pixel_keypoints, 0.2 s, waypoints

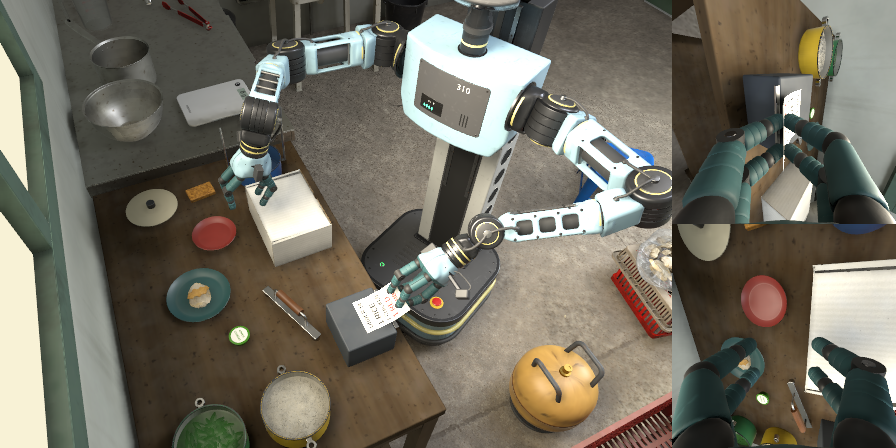R -206 -61 1172, -24 70 67, 88 -13 45, 57, tips 19 -36 131, 19 37 131, -19 36 131, -19 -36 131. L 129 150 1063, -75 62 23, -52 -35 -78, 0, tips 19 6 130, 19 -6 130, -19 -6 130, -19 6 130. Base. Camera 1012, 0 -64 -77

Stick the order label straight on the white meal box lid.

R416397500394461501424456499t500499499i500500500m500501500r500499501 L612534471t500493497i500510495m500510495r500489495 B500500500
